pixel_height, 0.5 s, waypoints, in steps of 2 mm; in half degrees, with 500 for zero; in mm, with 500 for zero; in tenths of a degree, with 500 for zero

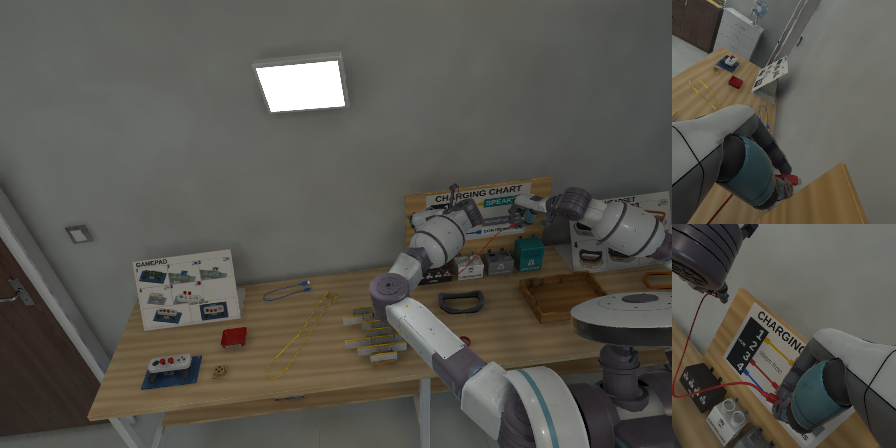R 540 1006 1342, -18 93 31, -45 -36 82, 0, tips 23 47 153, 25 69 155, 9 56 79. L 194 1008 1443, -16 49 86, 95 -16 27, 0, tips 18 -45 153, 25 -71 156, 9 -56 79. Base. Camera 2186, -7 57 82, 99 12 0

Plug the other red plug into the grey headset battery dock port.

R514221590500500500500t504514495i502488496m500500500 L415215588500500500500t505482494i502518494m500500500 B494467492
